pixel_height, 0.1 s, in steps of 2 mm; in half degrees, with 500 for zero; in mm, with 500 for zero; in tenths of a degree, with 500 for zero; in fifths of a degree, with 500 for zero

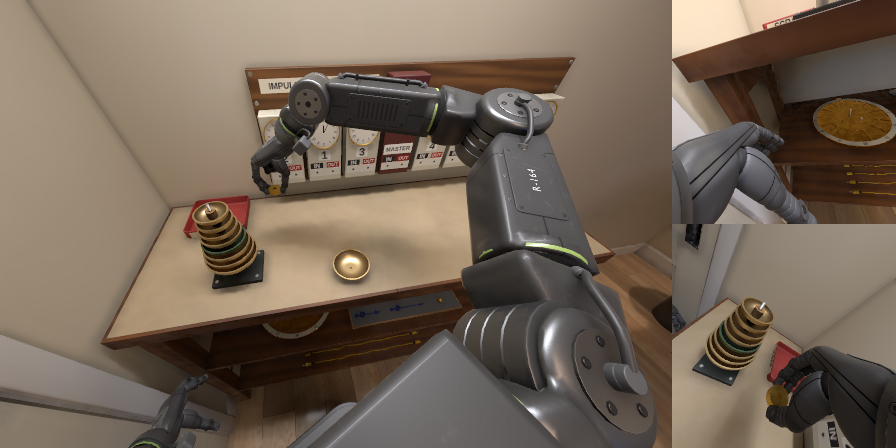R -136 287 406, 0 100 0, -100 0 9, 20, tips 13 20 104, 20 53 105, 5 53 105, -9 35 47, -18 36 43. L -273 606 77, 35 90 25, 60 -1 -80, 81, tips 13 10 103, 18 -89 104, 3 -89 105, -11 -90 102, -24 -88 86. Base. Head -33 44. Camera 1312, 0 70 71, 100 0 0

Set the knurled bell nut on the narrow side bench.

R295196486501525500485t501518495i498490497m499490496r500500500l500500500 L207400353 B500500500
